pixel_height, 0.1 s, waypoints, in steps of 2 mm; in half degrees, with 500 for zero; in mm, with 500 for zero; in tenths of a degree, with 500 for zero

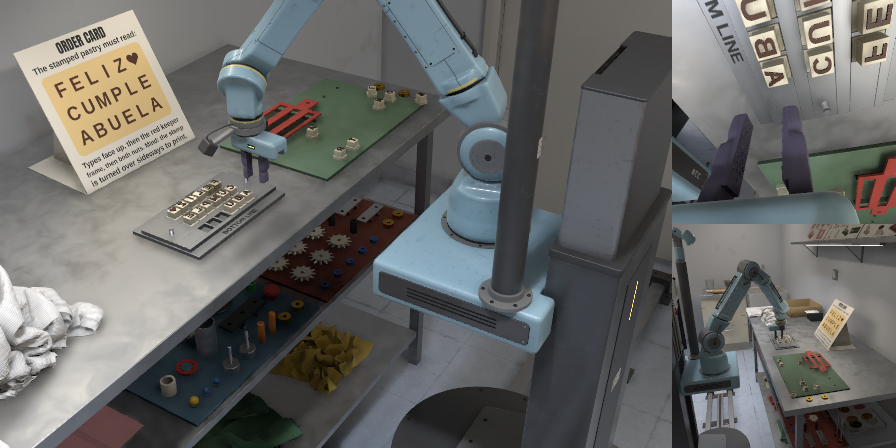R -174 820 1450, -1 100 0, -82 0 57, 27. Base. Camera 1739, -1 55 84, 100 1 0

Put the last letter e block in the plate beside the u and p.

R281152459500507500500 B500500500
